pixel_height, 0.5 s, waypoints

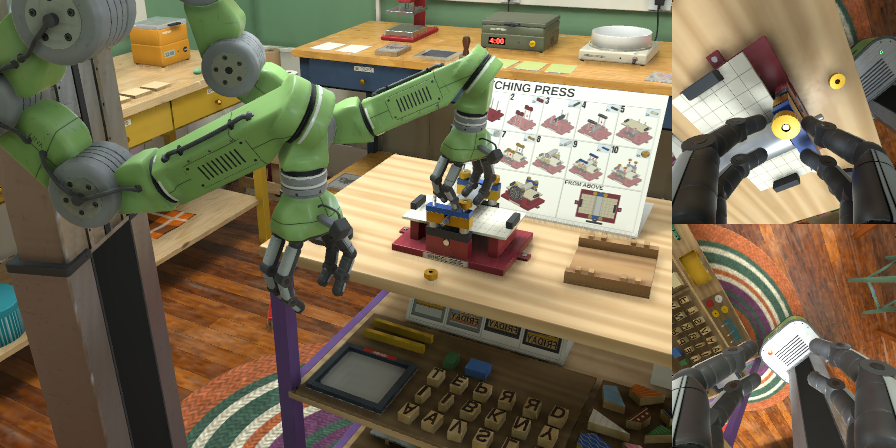R -55 518 873, 0 100 0, -81 0 -59, 48, tips 18 -32 146, 18 32 147, -18 32 146, -18 -32 147. L 218 578 1301, -6 99 11, -89 0 -46, 32, tips 18 24 147, 18 -25 147, -18 -24 146, -18 25 146. Base. Camera 715, -2 43 90, 100 4 0

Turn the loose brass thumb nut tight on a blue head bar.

R310289196500500500501t500499500i500500500m500500500r500500500 L464196136500553500472t500478492i500529489m500527490r500473490
